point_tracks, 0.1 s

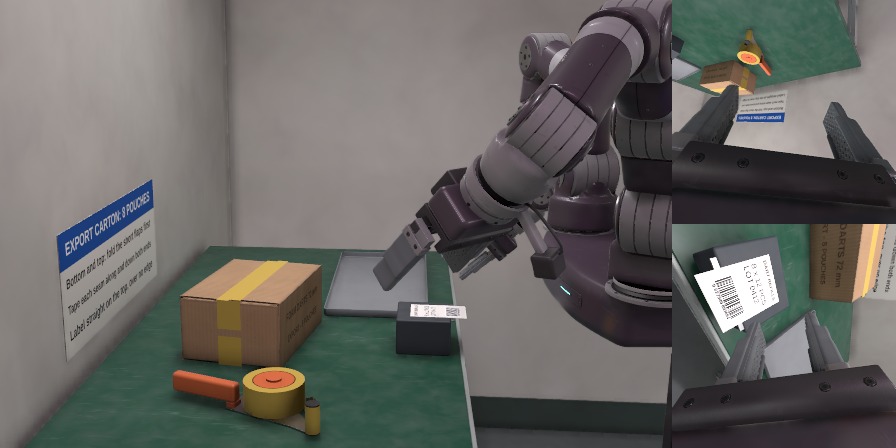R 249 82 1757, -74 63 24, -66 -74 -10, 45. L 93 44 918, -44 56 70, -77 15 -62, 94. Base. Camera 658, 0 -97 -23
0: (500.7, 226.2, 1.728)
1: (465.2, 274.0, 1.760)
2: (444.9, 250.8, 1.753)
10: (484.1, 199.4, 0.834)
11: (382.4, 273.9, 0.883)
12: (457.4, 255.0, 0.953)
base: (0.000, 0.000, 0.000)

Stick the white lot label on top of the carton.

0: (500.5, 226.3, 1.728)
1: (465.2, 274.1, 1.760)
2: (444.7, 250.9, 1.754)
10: (483.6, 199.1, 0.835)
11: (382.1, 273.9, 0.883)
12: (457.0, 255.0, 0.953)
base: (-0.035, 0.022, -0.006)
